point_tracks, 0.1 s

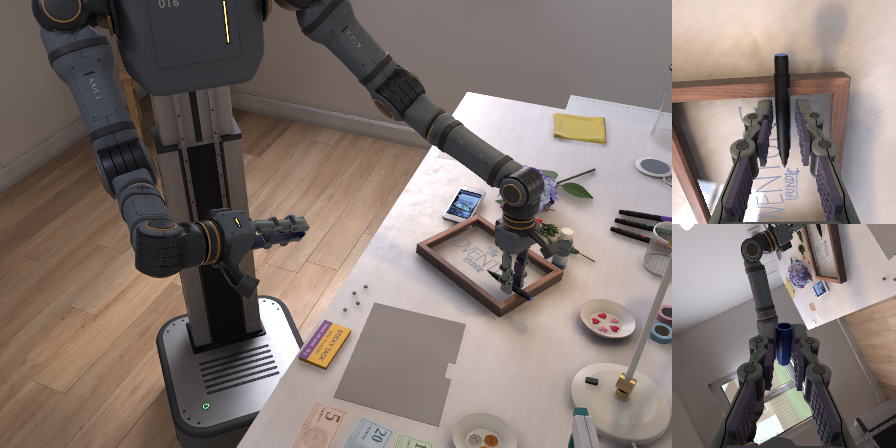R -68 9 1057, 76 -11 64, -45 62 64, 13. L 371 121 1389, 7 84 54, -84 34 -43, 21. Camera 990, -1 -79 -61
0: (227.3, 238.1, 0.981)
1: (296.7, 222.3, 1.047)
2: (288.3, 235.2, 1.068)
10: (516.2, 233.3, 1.324)
11: (504.4, 284.6, 1.380)
12: (518.6, 277.1, 1.398)

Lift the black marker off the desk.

0: (227.3, 237.9, 0.981)
1: (295.0, 224.8, 1.051)
2: (289.9, 232.5, 1.064)
10: (516.1, 233.2, 1.325)
11: (507.9, 282.6, 1.385)
12: (514.9, 278.9, 1.394)
